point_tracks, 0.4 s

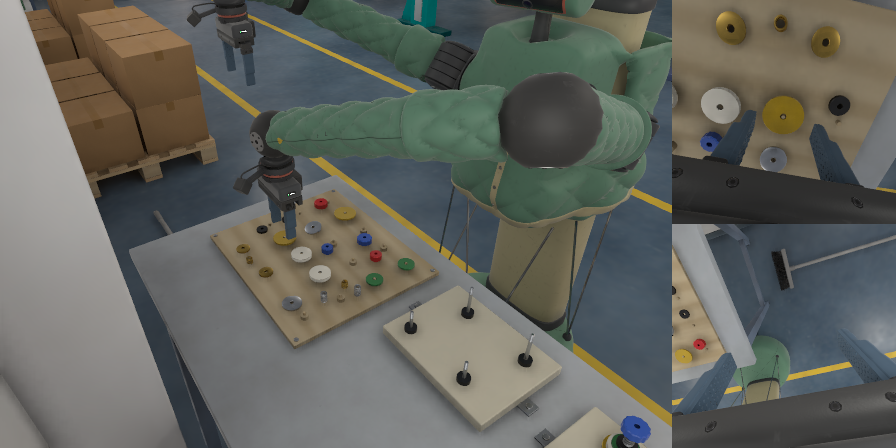R -227 -360 1197, 3 81 59, -51 -49 70, 110. L -111 1 1060, 3 81 59, -52 -49 70, 59. Camera 1497, -3 -81 -59
0: (231.7, 18.7, 1.126)
1: (250.2, 79.5, 1.151)
2: (229.4, 64.2, 1.243)
10: (276.9, 174.1, 0.990)
11: (274.2, 214.5, 1.088)
12: (290.9, 233.0, 1.032)

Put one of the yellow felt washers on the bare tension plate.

0: (232.0, 18.1, 1.126)
1: (250.5, 78.9, 1.151)
2: (229.6, 63.7, 1.242)
10: (277.5, 175.4, 0.991)
11: (274.7, 215.6, 1.089)
12: (291.4, 234.2, 1.034)
